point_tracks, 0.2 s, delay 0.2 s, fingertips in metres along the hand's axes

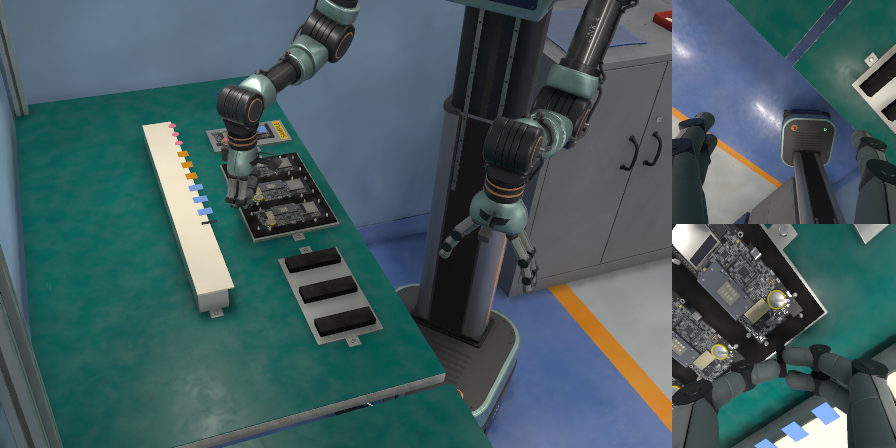R -192 -45 1596, -3 79 61, -29 58 -76, 3, tips 0 -12 130, 12 7 131, -12 9 130. L 250 69 1232, -4 79 62, -87 -33 37, 126, tips 0 75 145, 12 -74 147, -12 -74 147. Base. Camera 1004, 4 -79 -61
0: (242.4, 154.3, 1.522)
1: (247.3, 198.9, 1.604)
2: (243.2, 204.9, 1.587)
3 thumb: (0.000, -0.012, 0.130)
4 index: (0.012, 0.007, 0.131)
5 middle: (-0.012, 0.009, 0.130)
10: (498.8, 206.5, 1.158)
11: (445.4, 249.6, 1.259)
12: (529.0, 280.7, 1.205)
13 thumb: (0.000, 0.075, 0.145)
14 index: (0.012, -0.074, 0.147)
15 middle: (-0.012, -0.074, 0.147)
base: (0.000, 0.000, 0.000)

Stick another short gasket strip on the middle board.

0: (271.8, 139.9, 1.597)
1: (276.5, 184.4, 1.676)
2: (269.3, 187.5, 1.665)
3 thumb: (0.000, -0.011, 0.129)
4 index: (0.012, 0.005, 0.130)
5 middle: (-0.012, 0.008, 0.129)
10: (498.6, 206.9, 1.158)
11: (445.3, 250.1, 1.258)
12: (528.9, 281.1, 1.204)
